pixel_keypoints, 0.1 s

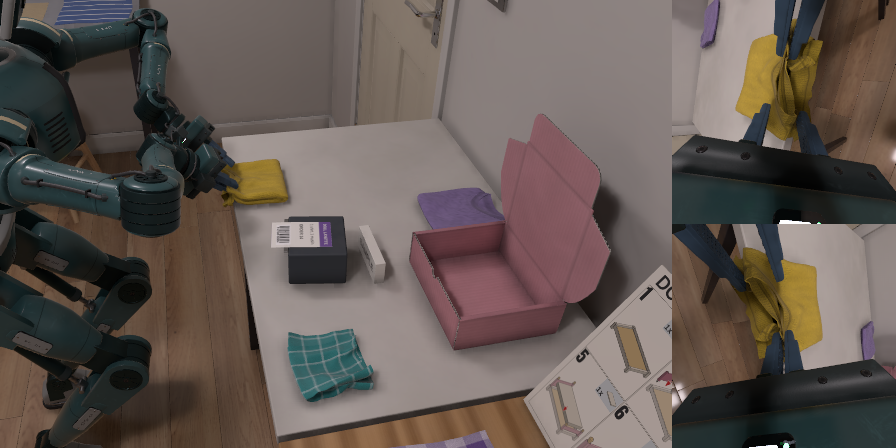R -233 -84 1386, 56 26 79, 71 -64 -29, 5. L -262 -127 1457, 72 64 26, -69 66 29, 38. Base. Camera 830, 3 -79 -61

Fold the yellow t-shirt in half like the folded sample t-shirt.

R354415500392446499397437501 L347364500381427500395405501
